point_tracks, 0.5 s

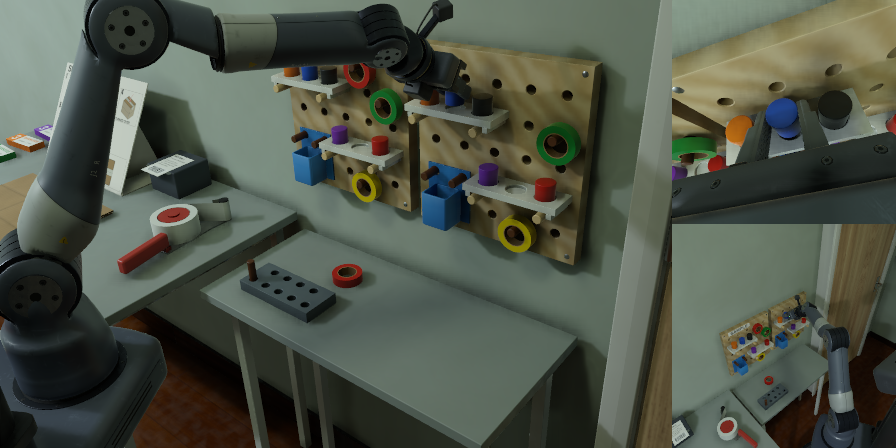R 194 -222 1115, 60 17 78, 74 27 -62, 31. Camera 793, -8 -87 -48
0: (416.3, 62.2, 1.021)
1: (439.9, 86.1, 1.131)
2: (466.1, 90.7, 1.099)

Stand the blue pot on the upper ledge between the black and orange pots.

0: (416.6, 71.0, 1.028)
1: (447.8, 95.3, 1.128)
2: (458.0, 97.2, 1.116)
